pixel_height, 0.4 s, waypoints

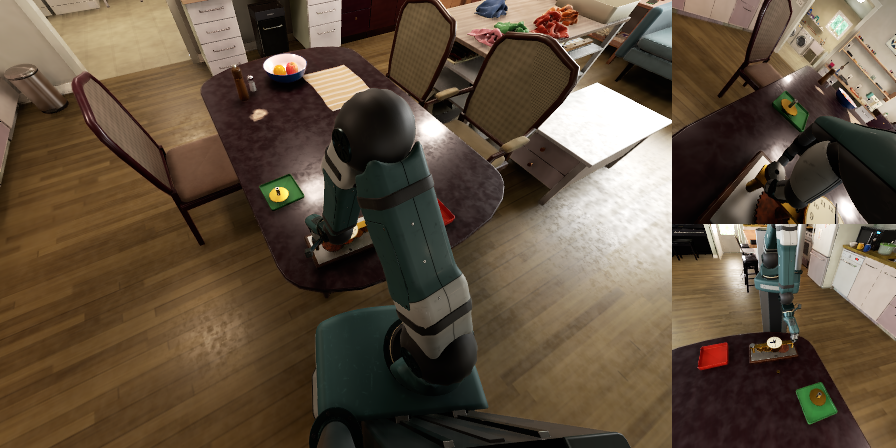R -67 758 433, -1 100 2, -50 -2 87, 11, tips 15 28 124, 15 64 125, 6 44 68. Base. Camera 863, 0 84 54, 100 0 0

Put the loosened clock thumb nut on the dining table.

R315235115500500500489t501511497i501490497m500500496 B500500500
